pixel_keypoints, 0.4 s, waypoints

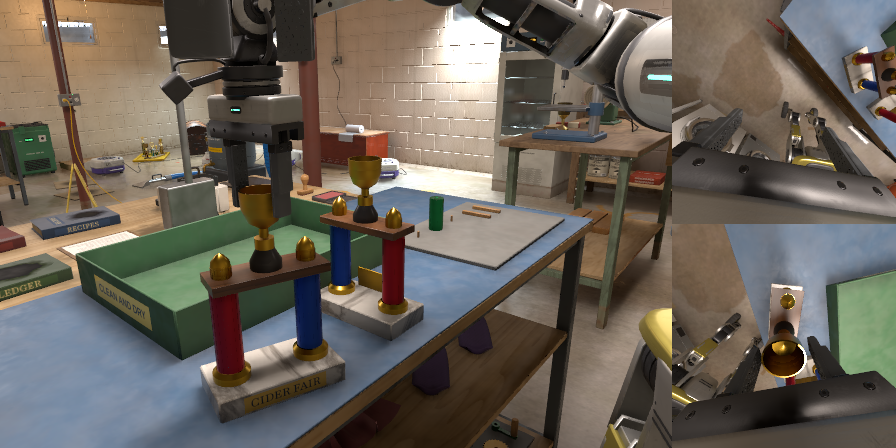R -89 -27 579, 3 95 30, -74 -18 65, 64. L -35 -87 223, 3 95 30, 19 -30 93, 110. Base. Camera 1245, -3 -95 -30

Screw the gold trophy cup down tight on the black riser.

R421235468461404487399398454 L401045500 B500500500
